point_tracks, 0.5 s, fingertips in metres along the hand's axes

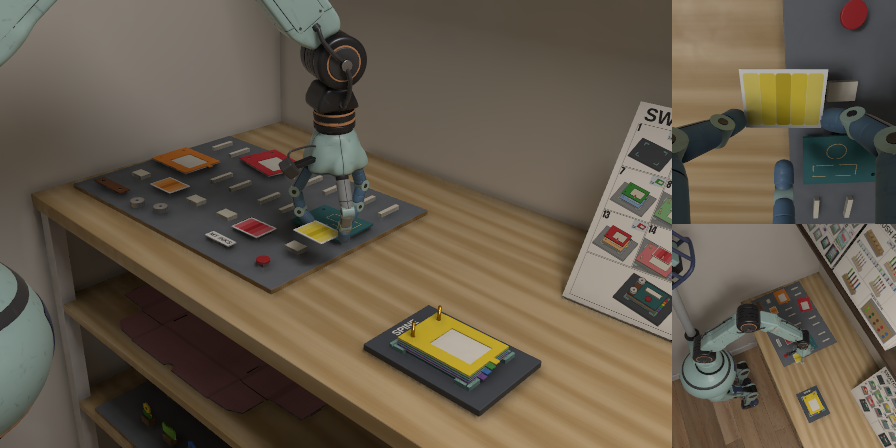R 1 -5 1146, 2 88 47, -25 -45 86, 59, tips 0 -43 146, 37 20 146, -24 14 147. Base. Camera 580, 2 -90 -44
0: (333.9, 145.8, 1.090)
1: (342.2, 231.5, 1.112)
2: (329.0, 208.1, 1.180)
3 thumb: (0.000, -0.043, 0.146)
4 index: (0.037, 0.020, 0.146)
5 middle: (-0.024, 0.014, 0.147)
base: (0.000, 0.000, 0.000)

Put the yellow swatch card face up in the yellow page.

0: (392.9, 171.6, 1.004)
1: (400.6, 263.4, 1.027)
2: (383.1, 237.8, 1.092)
3 thumb: (0.000, -0.041, 0.147)
4 index: (0.035, 0.017, 0.146)
